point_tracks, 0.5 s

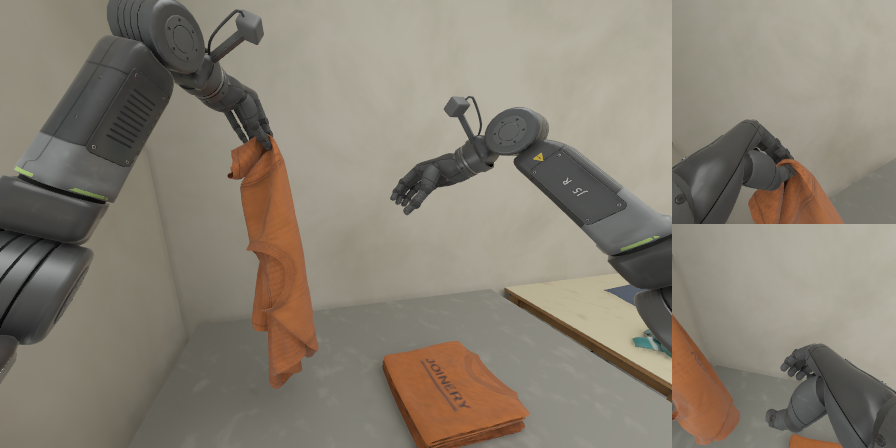R 149 -49 502, -59 75 30, -9 -43 90, 60, tips 15 9 125, 21 84 126, 4 84 125, -13 85 122, -27 87 109. L -145 -175 472, 30 66 69, 8 71 -70, 0, tips 15 -38 125, 21 -52 126, 4 -51 126, -12 -47 122, -27 -49 109. Base. Head -5 15. Camera 728, 0 -97 -26
0: (440.6, 156.1, 0.466)
1: (408.4, 207.7, 0.466)
2: (395.7, 195.5, 0.538)
3: (0.015, 0.009, 0.125)
4: (0.021, 0.084, 0.126)
5: (0.004, 0.084, 0.125)
6: (-0.013, 0.085, 0.122)
7: (-0.027, 0.087, 0.109)
10: (230.7, 77.1, 0.389)
11: (265.4, 142.3, 0.465)
12: (266.7, 138.1, 0.479)
13: (0.015, -0.038, 0.125)
14: (0.021, -0.052, 0.126)
15: (0.004, -0.051, 0.126)
16: (-0.012, -0.047, 0.122)
17: (-0.027, -0.049, 0.109)
base: (0.000, 0.000, 0.000)
head: (-0.089, 0.262)

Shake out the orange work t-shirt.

0: (440.5, 161.8, 0.469)
1: (408.2, 212.7, 0.466)
2: (395.1, 199.7, 0.542)
3: (0.015, 0.006, 0.125)
4: (0.021, 0.087, 0.126)
5: (0.004, 0.088, 0.125)
6: (-0.013, 0.088, 0.122)
7: (-0.027, 0.090, 0.109)
10: (230.5, 76.8, 0.389)
11: (265.3, 142.1, 0.465)
12: (266.5, 137.8, 0.479)
13: (0.019, -0.070, 0.110)
14: (0.019, -0.032, 0.117)
15: (0.005, -0.042, 0.121)
17: (-0.028, -0.049, 0.109)
head: (-0.089, 0.263)
